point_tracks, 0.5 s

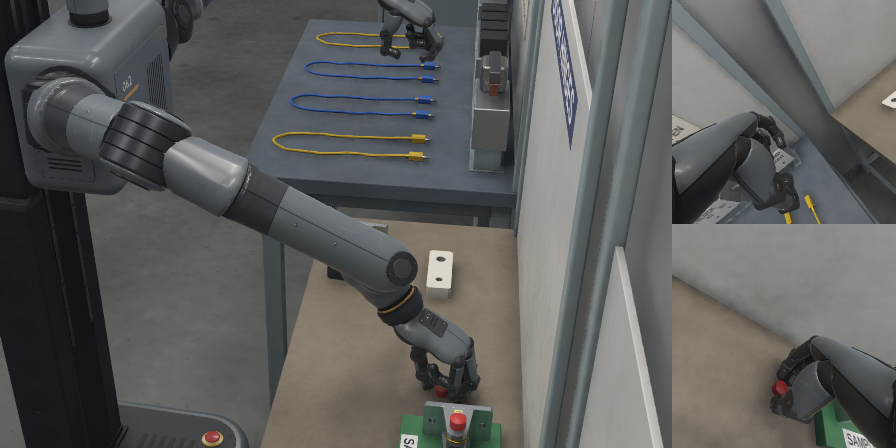R 152 229 1389, 1 85 53, 93 19 -31, 25, tips 17 26 123, 25 68 124, 6 66 125, -13 40 66. L 139 -305 1802, 1 85 53, -98 -10 18, 21, tips 17 -20 108, 26 -72 109, 6 -44 75, -13 -41 66. Base. Camera 946, 0 -85 -53
0: (445.8, 316.5, 1.325)
1: (426.4, 379.5, 1.396)
2: (456.5, 386.9, 1.382)
3: (0.017, 0.026, 0.123)
4: (0.025, 0.068, 0.124)
5: (0.006, 0.066, 0.125)
6: (-0.013, 0.040, 0.066)
10: (411.6, -4.4, 1.738)
11: (398.7, 57.8, 1.806)
12: (420.7, 59.2, 1.798)
13: (0.017, -0.020, 0.108)
14: (0.026, -0.072, 0.109)
15: (0.006, -0.044, 0.075)
16: (-0.013, -0.041, 0.066)
base: (0.000, 0.000, 0.000)

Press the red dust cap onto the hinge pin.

0: (445.7, 316.8, 1.327)
1: (431.0, 380.8, 1.395)
2: (451.7, 385.9, 1.386)
3: (0.016, 0.032, 0.123)
4: (0.025, 0.060, 0.124)
5: (0.006, 0.057, 0.125)
10: (411.6, -4.4, 1.739)
11: (398.8, 57.8, 1.806)
12: (420.7, 59.2, 1.799)
13: (0.017, -0.021, 0.108)
15: (0.006, -0.044, 0.074)
16: (-0.013, -0.040, 0.067)
